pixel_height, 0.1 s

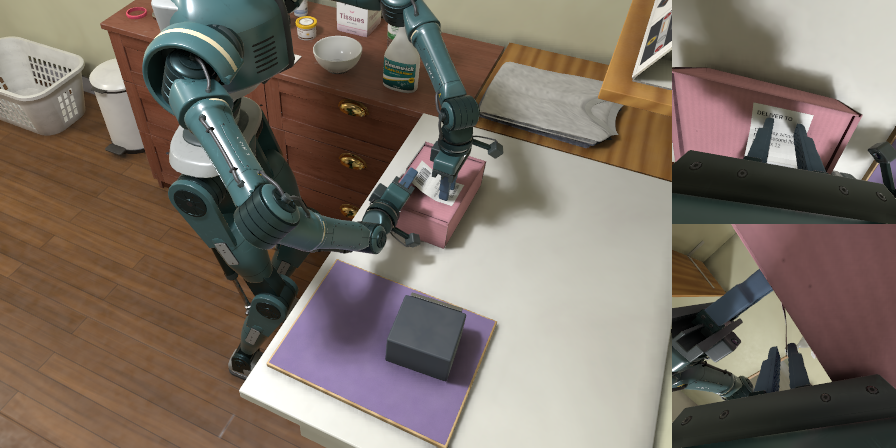R 152 915 1004, 48 1 87, -31 94 16, 12. L 235 940 987, 0 100 0, -48 0 -88, 28. Base. Camera 1027, -1 73 69, 100 1 0

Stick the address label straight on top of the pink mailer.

R409175116500500500502 L446190083500500500500 B500500500
